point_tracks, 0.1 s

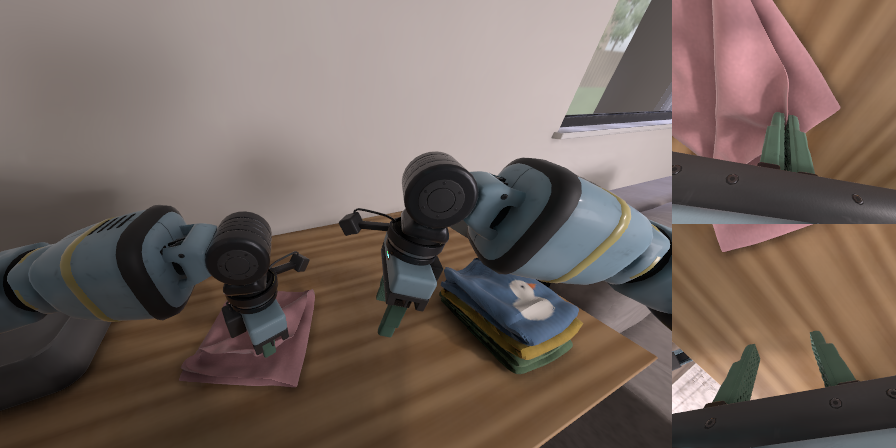R 78 137 355, -16 85 50, 12 -49 86, 55. L -117 208 383, 0 86 50, 57 41 -71, 3. Base. Head 0 30. Camera 1181, 0 -87 -50
0: (408.3, 249.4, 0.295)
1: (385.7, 330.6, 0.323)
2: (382.4, 291.3, 0.388)
10: (254.2, 295.5, 0.323)
11: (268.9, 350.1, 0.375)
12: (264.3, 339.6, 0.392)
base: (0.000, 0.000, 0.000)
head: (0.000, 0.523)

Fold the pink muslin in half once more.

0: (408.3, 249.6, 0.295)
1: (385.7, 330.7, 0.323)
2: (382.4, 291.5, 0.388)
10: (247.8, 283.0, 0.326)
11: (263.6, 337.5, 0.380)
12: (259.5, 328.2, 0.395)
